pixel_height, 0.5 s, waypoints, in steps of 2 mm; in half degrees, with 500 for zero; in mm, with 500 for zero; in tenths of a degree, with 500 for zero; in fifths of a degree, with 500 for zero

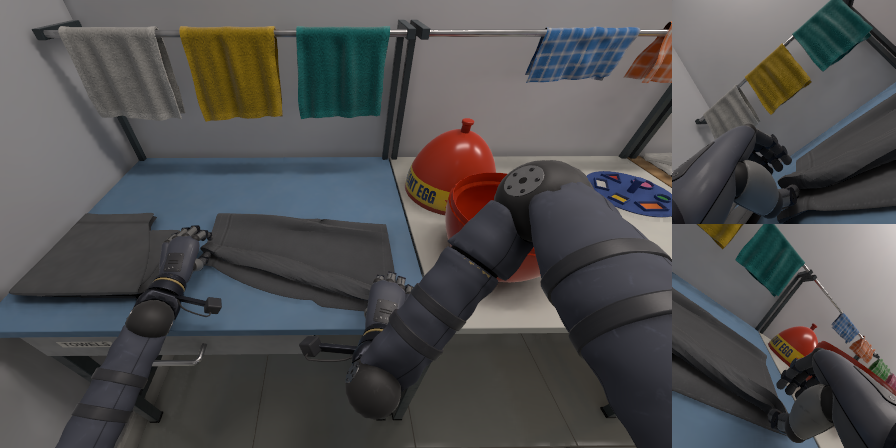R 93 508 338, 18 79 58, 23 -61 76, 26, tips 15 26 124, 21 67 125, 4 68 125, -13 68 122, -28 70 109. L -314 511 483, 0 62 79, 0 79 -62, 26, tips 14 -27 124, 21 -68 125, 4 -67 126, -12 -68 122, -28 -70 109. Base. Head 0 42. Camera 1329, 0 67 74, 100 0 0

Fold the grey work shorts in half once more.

R384306420495516502509t500494500i500505500m500505500r500505500l500505500 L198256415498500500509t501506500i500495500m500494500r500495500l500495500 B500500500
